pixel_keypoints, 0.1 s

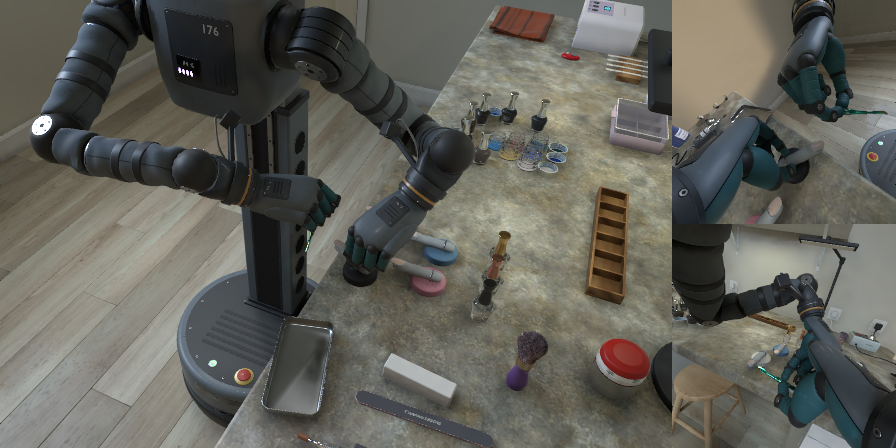R -22 -17 898, 42 41 81, 90 -7 -43, 0, tips 18 37 107, 19 53 108, 7 45 63, -10 43 56, -22 42 51. L 40 58 865, -19 67 72, 75 -37 55, 5, tips 16 -32 124, 16 -59 125, 6 -44 67, -10 -42 60, -21 -40 54. Camera 639, 4 -76 -65

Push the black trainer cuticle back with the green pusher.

R449431500480484500491482500t500520486i505480483m500500501r500500500l500500500 L540483490527558489516564493t500492498i500503499m500500500r500500500l500500500
